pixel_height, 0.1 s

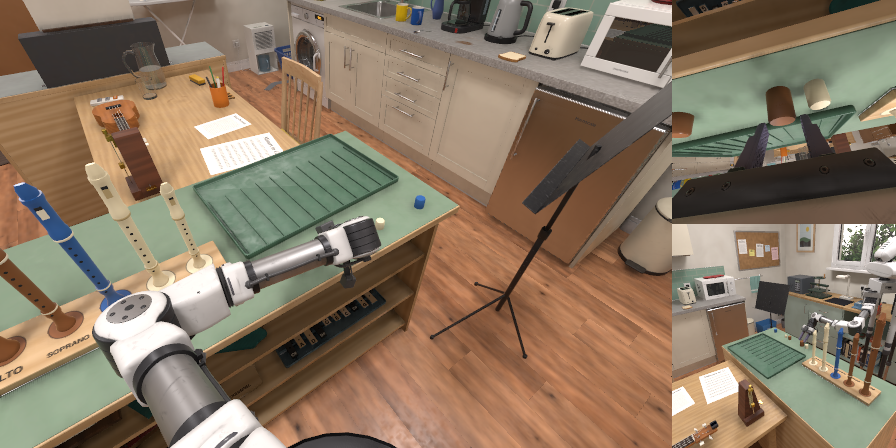R -47 590 546, -40 72 57, -82 0 -58, 45. Base. Camera 645, 0 69 73, 100 0 0

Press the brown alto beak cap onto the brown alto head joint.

R316250036
